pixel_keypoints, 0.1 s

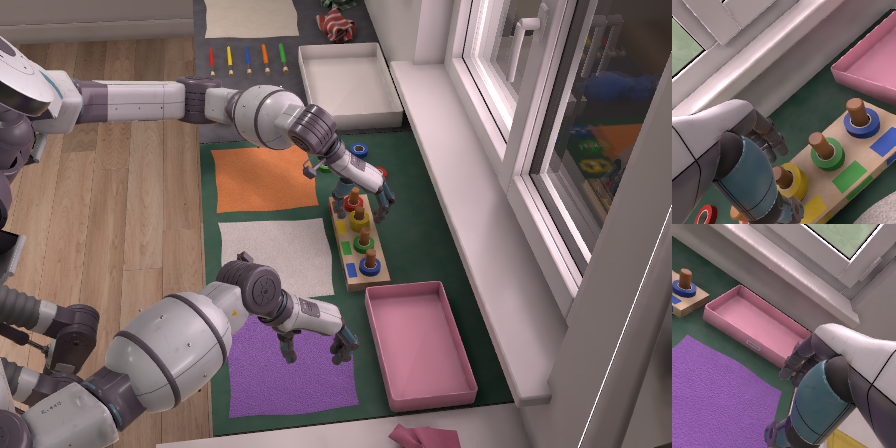R -41 239 1423, -4 73 69, 99 -8 15, 62, tips 21 17 153, 30 99 154, 6 99 155. L 56 -25 1790, -3 71 71, -100 -6 1, 63, tips 22 -16 154, 30 -99 155, 6 -99 155. Base. Camera 1287, 4 -72 -69

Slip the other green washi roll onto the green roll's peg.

R479628500456693500497686500t500500500i500500500 L527412490504469491542472491t500500500i500500499m500500499 B500500500
